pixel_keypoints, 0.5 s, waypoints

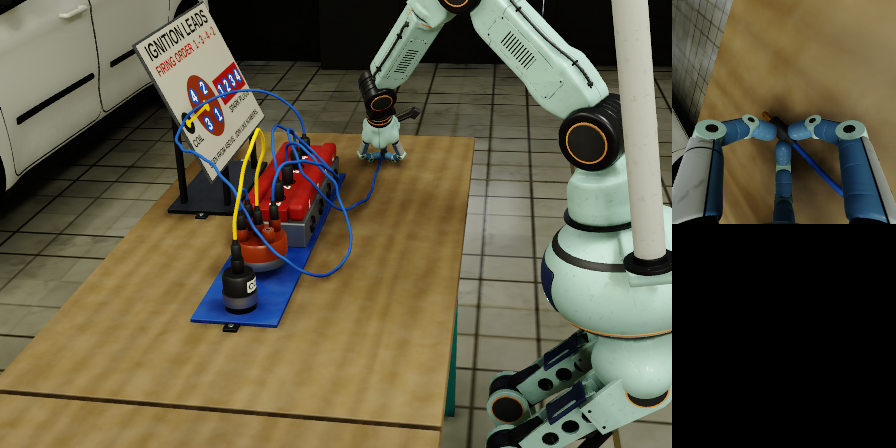R 115 -167 2177, 10 50 86, -10 87 -49, 14, tips 0 -17 131, 12 6 133, -12 6 133. Base. Camera 770, -3 -91 -42

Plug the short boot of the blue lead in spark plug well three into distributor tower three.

R539314481544357479543367482t500504499i493497496m508497495 B500500500
